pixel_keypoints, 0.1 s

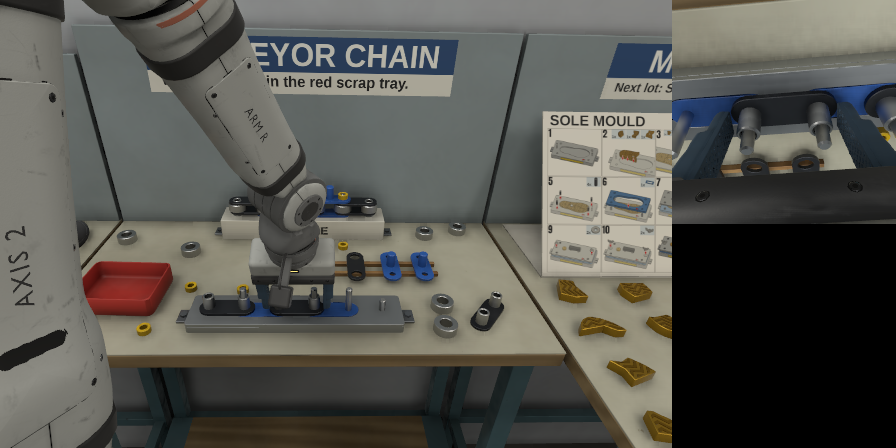R -60 115 634, -2 67 74, -100 0 -3, 81. Camera 457, 2 -87 -50

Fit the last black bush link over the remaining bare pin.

R457521485494596487427597487
